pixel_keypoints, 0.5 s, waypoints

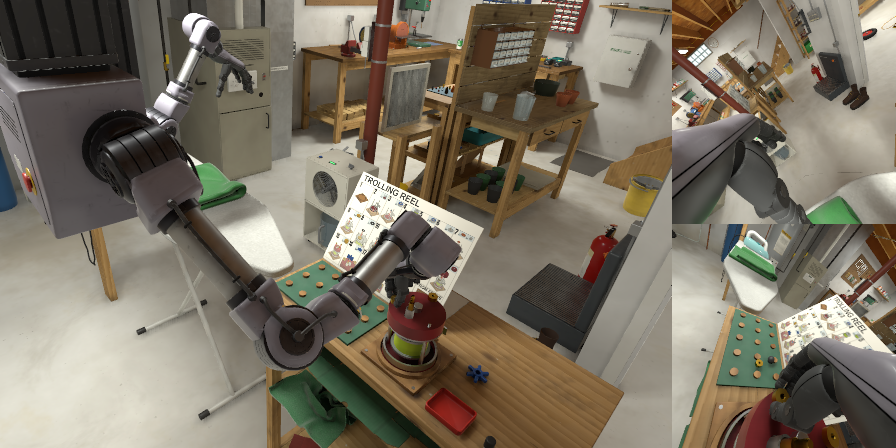R 135 167 1007, -7 86 51, -23 -51 83, 16, tips 16 30 124, 22 61 125, 5 61 125, -11 40 63, -27 38 56. L -336 -438 1459, -7 86 51, -73 30 -61, 96, tips 15 12 123, 26 -105 124, 5 -106 125, -16 -106 122, -40 -102 103. Base. Camera 805, 7 -86 -51

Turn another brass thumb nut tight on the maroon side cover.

R565543500556611507559604493t503523491i499490496m500486494r500501495l500501497 L397245500t500500500 B500500500
